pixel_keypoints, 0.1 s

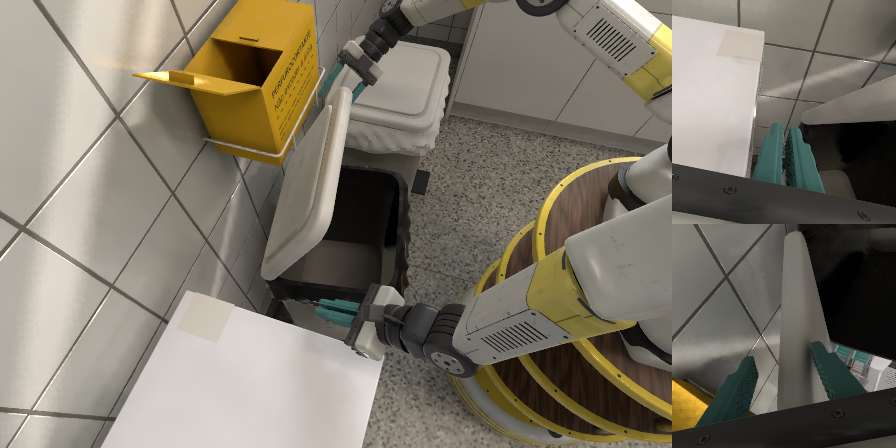R -12 -321 978, -63 74 23, 75 53 39, 59. L -20 158 692, -71 0 70, 44 -78 44, 7. Camera 1588, -3 -50 -87

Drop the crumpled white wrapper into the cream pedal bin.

R524259500484304502504330498 L542610564499584561491605559
